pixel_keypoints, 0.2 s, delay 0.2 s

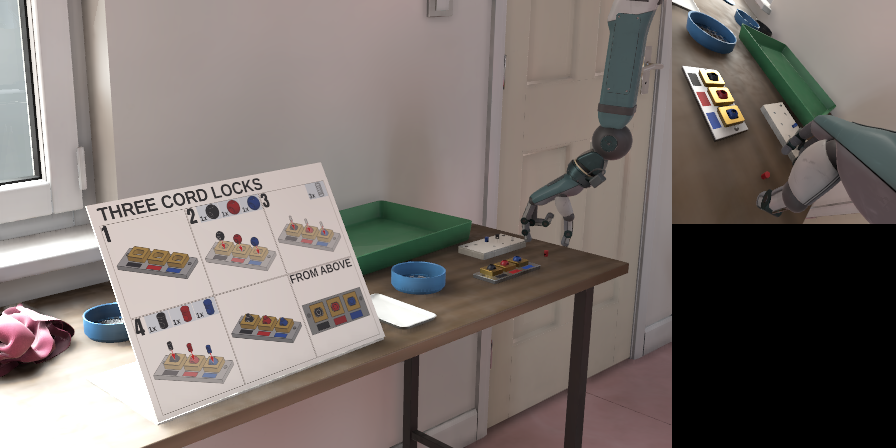R 430 28 1868, 0 96 27, -90 -11 41, 40, tips 16 8 124, 15 83 125, 6 44 74. Base. Camera 563, 0 -96 -27

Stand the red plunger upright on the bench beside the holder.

R712439500717525502699521497t500516500i500481500m500500500 B500500500
